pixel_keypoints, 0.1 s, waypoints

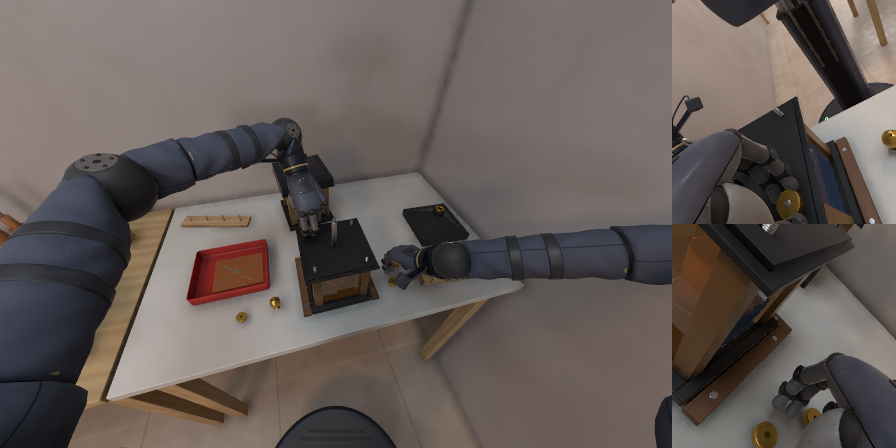R 163 146 634, 0 71 71, -45 -63 63, 37, tips 14 21 125, 23 72 126, 6 73 125, -10 41 65, -21 39 59. L -76 11 574, 1 71 71, -46 -63 63, 17, tips 17 -32 124, 24 -64 125, 5 -63 124, -10 -40 63, -21 -39 57. Base. Head 0 45. Camera 591, 0 -71 -71

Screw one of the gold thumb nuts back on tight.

R566536500563587504552567496t500500500i500500500m500500500r500500500l500500500 L464449496469501490469511503t502465484i497518494m500514493r500500498l501499497 B500500500 E502503
